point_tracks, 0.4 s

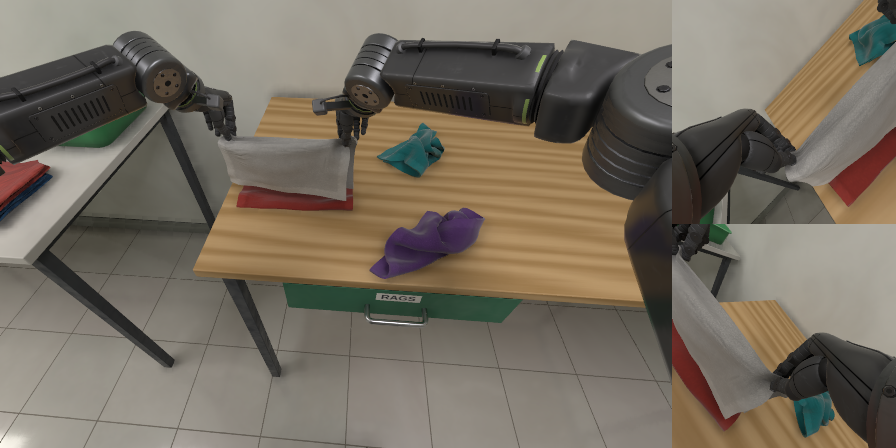R 18 -168 605, -2 60 80, -21 -79 58, 1, tips 14 31 105, 18 44 106, 7 45 106, -10 38 102, -23 40 92. L -214 -179 616, 2 60 80, -24 78 -58, 0, tips 13 -34 105, 18 -45 106, 6 -44 106, -10 -38 102, -23 -40 92. Base. Head 4 48. Camera 1313, 0 -66 -75
0: (347.3, 76.8, 0.509)
1: (345.4, 140.2, 0.598)
2: (342.9, 133.6, 0.611)
3: (0.014, 0.031, 0.105)
4: (0.018, 0.044, 0.106)
5: (0.007, 0.045, 0.106)
6: (-0.010, 0.038, 0.102)
7: (-0.023, 0.040, 0.092)
10: (206.3, 73.2, 0.520)
11: (225.3, 135.9, 0.610)
12: (229.7, 129.8, 0.622)
13: (0.013, -0.034, 0.105)
14: (0.018, -0.045, 0.106)
15: (0.006, -0.044, 0.106)
16: (-0.010, -0.038, 0.102)
17: (-0.023, -0.040, 0.092)
base: (0.000, 0.000, 0.000)
head: (0.071, 0.839)

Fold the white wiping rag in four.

0: (348.2, 84.7, 0.494)
1: (346.2, 148.4, 0.584)
2: (343.8, 141.6, 0.596)
3: (0.019, 0.072, 0.078)
4: (0.015, 0.019, 0.093)
5: (0.004, 0.031, 0.099)
10: (201.5, 80.3, 0.506)
11: (221.6, 143.4, 0.596)
12: (226.1, 137.0, 0.607)
13: (0.019, -0.075, 0.078)
14: (0.015, -0.019, 0.092)
15: (0.004, -0.031, 0.098)
16: (-0.010, -0.039, 0.102)
head: (0.071, 0.841)
